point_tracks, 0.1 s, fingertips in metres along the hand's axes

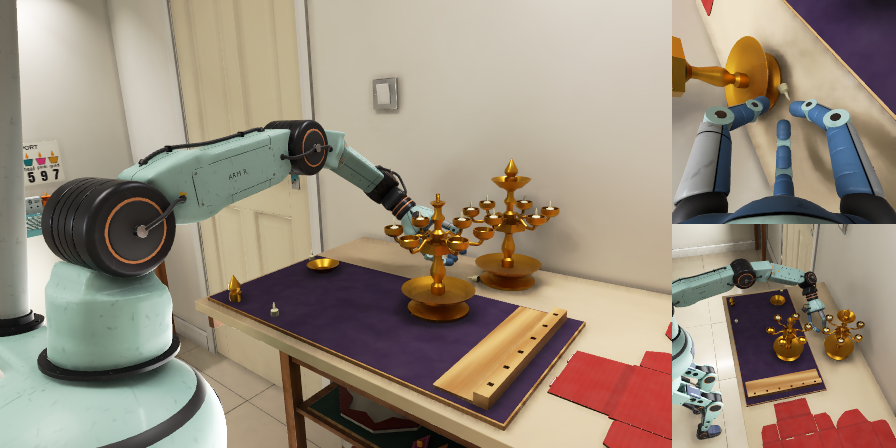R 279 78 1088, 67 70 -23, -52 67 53, 23, tips 0 -27 148, 14 8 147, -14 8 147. Base. Camera 418, -6 -97 -25
0: (415.7, 220.2, 1.115)
1: (457.6, 249.6, 1.076)
2: (445.7, 261.1, 1.099)
3 thumb: (0.000, -0.027, 0.148)
4 index: (0.014, 0.008, 0.147)
5 middle: (-0.014, 0.008, 0.147)
base: (0.000, 0.000, 0.000)

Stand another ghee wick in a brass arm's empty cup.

0: (415.7, 220.3, 1.115)
1: (458.4, 248.9, 1.075)
2: (445.0, 261.8, 1.101)
3 thumb: (0.000, -0.036, 0.150)
